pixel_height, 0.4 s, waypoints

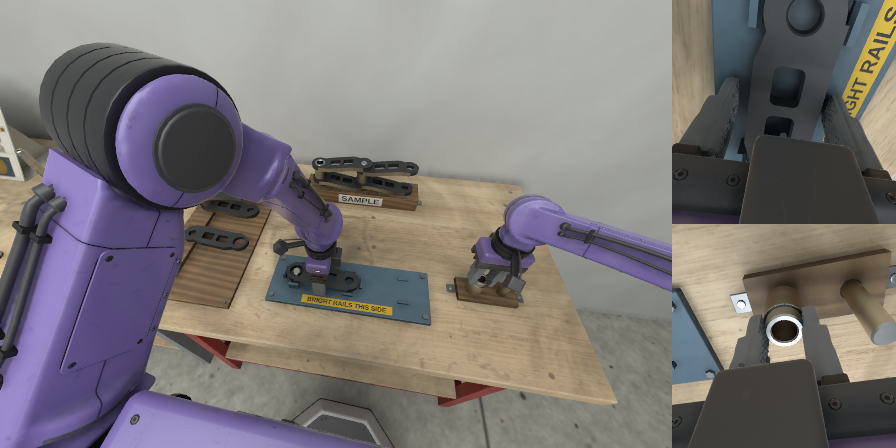R 340 544 293, 1 100 0, 99 -1 -15, 32. L -33 587 322, 0 100 0, -15 0 -99, 74. Base. Head 11 50. Camera 602, 0 76 64, 100 0 0

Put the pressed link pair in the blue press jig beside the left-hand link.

R475268099500501501490 L317267055500499500500 B500500500
